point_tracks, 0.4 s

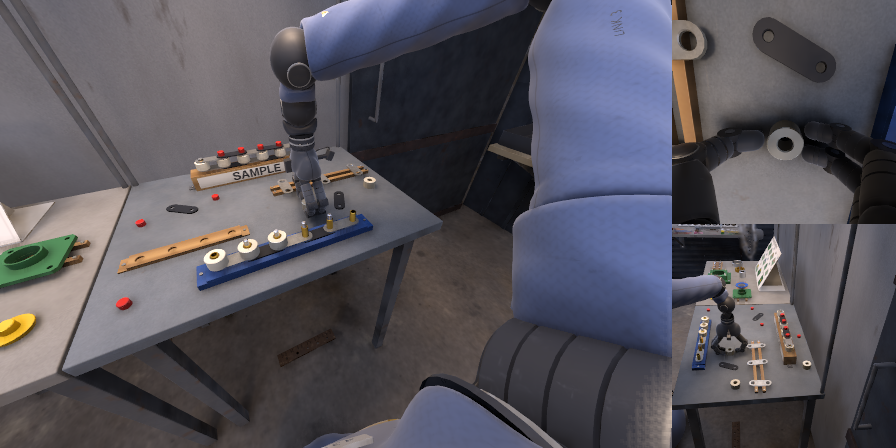R -80 -51 653, 0 76 65, 45 58 -68, 44, tips 0 -34 158, 15 33 160, -15 32 160. Base. Camera 384, 0 -77 -64
0: (303.7, 167.6, 0.575)
1: (303.7, 200.0, 0.675)
2: (311.7, 211.6, 0.630)
3: (0.000, -0.034, 0.158)
4: (0.015, 0.033, 0.160)
5: (-0.015, 0.032, 0.160)
base: (0.000, 0.000, 0.000)

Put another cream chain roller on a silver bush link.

0: (303.9, 168.2, 0.576)
1: (304.2, 201.1, 0.673)
2: (311.3, 211.4, 0.634)
3: (0.000, -0.031, 0.158)
4: (0.015, 0.028, 0.160)
5: (-0.015, 0.027, 0.160)
